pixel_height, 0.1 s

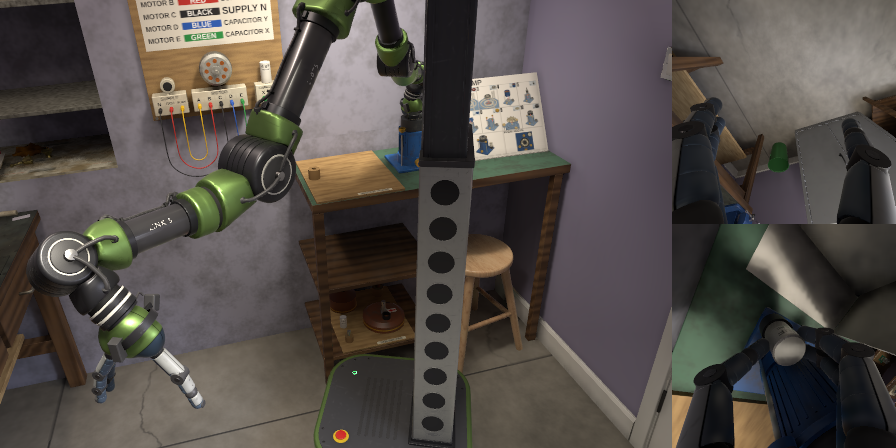R 282 727 1968, 25 95 -19, 75 -32 -58, 30, tips 0 -24 145, 12 23 147, -12 25 146. L -305 597 580, 0 100 0, 98 0 -19, 126, tips 0 75 145, 12 -74 147, -12 -74 147. Base. Camera 806, -2 49 87, 100 5 0

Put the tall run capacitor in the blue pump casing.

R419136073500500500485t500509497i500493498m500493498 L148393209 B500500500
